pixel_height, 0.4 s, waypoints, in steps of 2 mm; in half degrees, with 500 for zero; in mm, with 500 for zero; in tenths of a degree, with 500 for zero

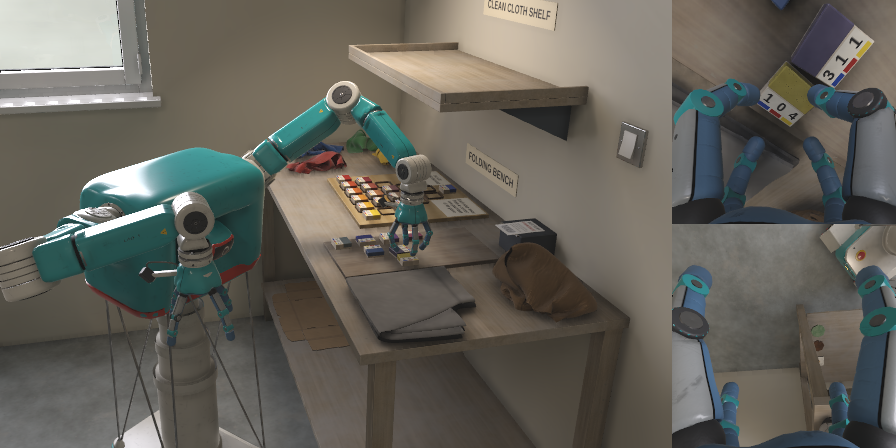R -243 666 1141, 1 100 1, 58 -1 82, 126, tips 0 -73 123, 72 0 123, 0 72 123, -72 0 123. L 202 762 1708, 0 100 -1, -18 1 98, 53, tips 0 33 123, 33 0 123, 0 -33 123, -33 0 123. Base. Camera 1623, 0 38 93, 100 -1 0

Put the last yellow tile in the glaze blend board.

R200322478 L408254419500500500499t500500500i500500500m500500500r500500500 B500500500
